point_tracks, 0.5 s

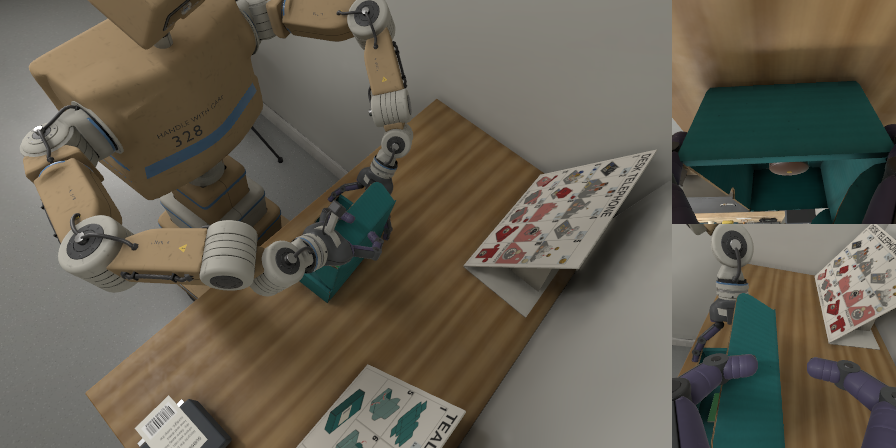R 54 4 733, 61 -26 75, 72 57 -39, 38, tips 0 -29 130, 0 26 130. L 55 -15 994, -35 73 58, 79 57 -24, 126, tips 0 89 136, 0 -86 138. Base. Camera 1755, 8 -46 -88
0: (324.0, 244.2, 0.643)
1: (352.2, 216.8, 0.745)
2: (375.1, 234.2, 0.722)
3: (0.000, -0.029, 0.130)
4: (0.000, 0.026, 0.130)
10: (375.3, 180.0, 0.924)
11: (379.3, 233.3, 0.977)
12: (333.8, 201.5, 1.011)
13: (0.000, 0.089, 0.136)
14: (0.000, -0.086, 0.138)
base: (0.000, 0.000, 0.000)

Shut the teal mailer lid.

0: (313.6, 247.7, 0.682)
1: (341.6, 221.1, 0.784)
2: (363.7, 238.4, 0.761)
3: (0.000, -0.028, 0.130)
4: (0.000, 0.028, 0.130)
10: (374.8, 181.5, 0.930)
11: (378.4, 234.3, 0.983)
12: (333.3, 202.3, 1.016)
13: (0.000, 0.083, 0.140)
14: (0.000, -0.077, 0.143)
